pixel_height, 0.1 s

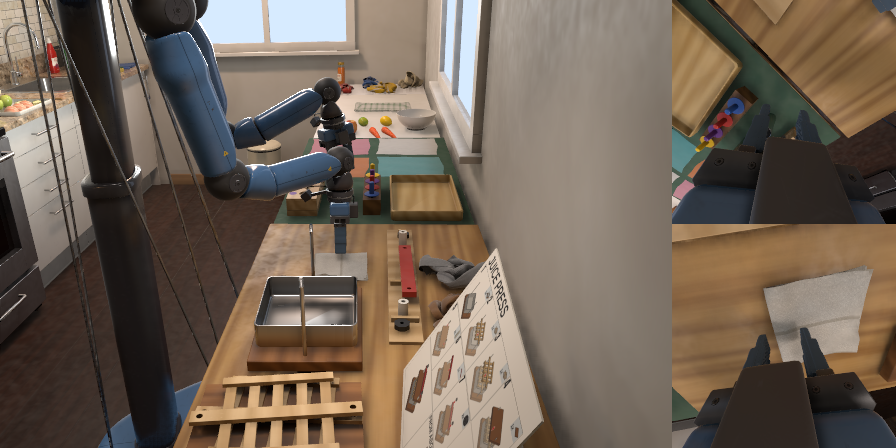R -4 671 1417, 0 99 -10, -3 -10 -99, 45. L 7 537 1662, 18 98 -1, -87 15 -48, 39. Base. Camera 709, -1 40 92, 100 3 0

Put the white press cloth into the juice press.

R340246032 L342166172 B500500500
